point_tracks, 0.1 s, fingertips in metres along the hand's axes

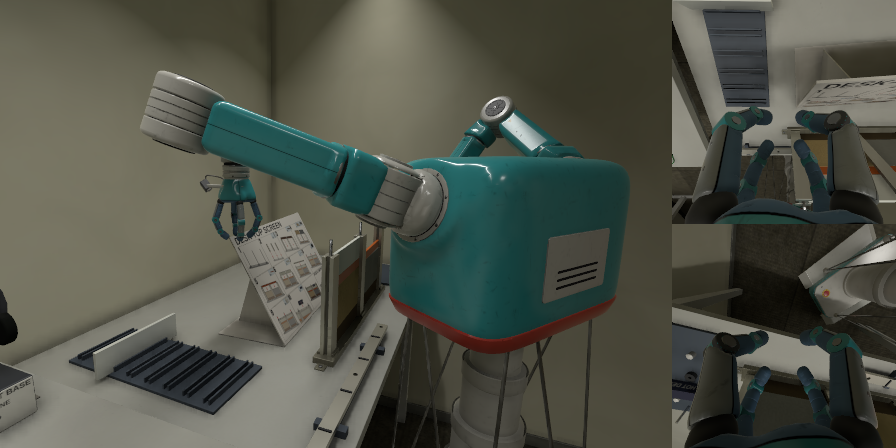R 303 118 1147, -3 98 20, -76 10 -64, 49, tips 0 -31 123, 32 0 123, 0 31 123, -31 0 123. L -225 22 832, -2 98 18, -40 -18 90, 38, tips 0 26 123, 26 0 123, 0 -26 123, -25 0 123. Base. Camera 477, 3 -98 -19
0: (433.6, 223.1, 1.124)
1: (436.8, 258.3, 1.169)
2: (423.8, 262.0, 1.125)
3 thumb: (0.000, -0.031, 0.123)
4 index: (0.032, 0.000, 0.123)
5 middle: (0.000, 0.031, 0.123)
6 ring: (-0.031, 0.000, 0.123)
10: (235.6, 180.1, 0.810)
11: (235.2, 230.0, 0.858)
12: (239.2, 235.1, 0.806)
13 thumb: (0.000, 0.026, 0.123)
14 index: (0.026, 0.000, 0.123)
15 middle: (0.000, -0.026, 0.123)
16 ring: (-0.025, 0.000, 0.123)
base: (0.000, 0.000, 0.000)

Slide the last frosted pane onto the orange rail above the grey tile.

0: (433.5, 223.1, 1.124)
1: (436.7, 258.3, 1.170)
2: (423.7, 262.1, 1.125)
3 thumb: (0.000, -0.032, 0.123)
10: (214.7, 189.2, 0.802)
11: (215.2, 239.0, 0.850)
12: (218.0, 244.8, 0.798)
